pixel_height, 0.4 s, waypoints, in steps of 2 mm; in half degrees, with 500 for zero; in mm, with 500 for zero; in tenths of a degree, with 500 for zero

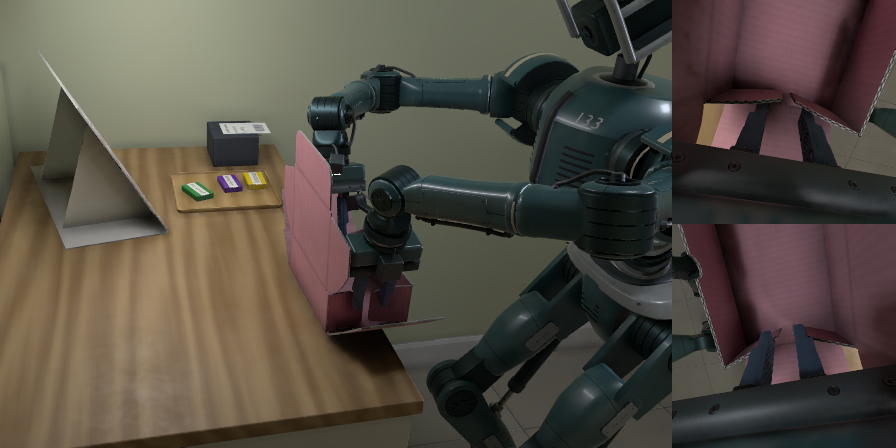R 37 585 1166, 10 96 -26, -94 1 -34, 23. L 98 605 982, -7 98 20, 94 0 33, 33. Base. Camera 1464, 3 44 90, 100 -7 0

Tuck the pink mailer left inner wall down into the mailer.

R331241428503501500506 L374274458508501503477 B500500500
